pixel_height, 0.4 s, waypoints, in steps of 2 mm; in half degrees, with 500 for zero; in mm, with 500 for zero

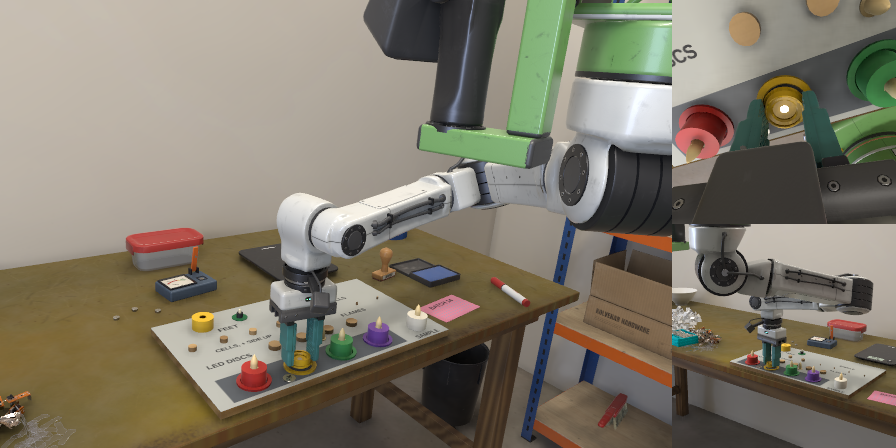R -24 454 766, 0 100 0, 88 0 47, 33. Camera 1234, 2 29 96, 100 -7 0

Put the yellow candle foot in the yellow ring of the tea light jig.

R299355387500501500515
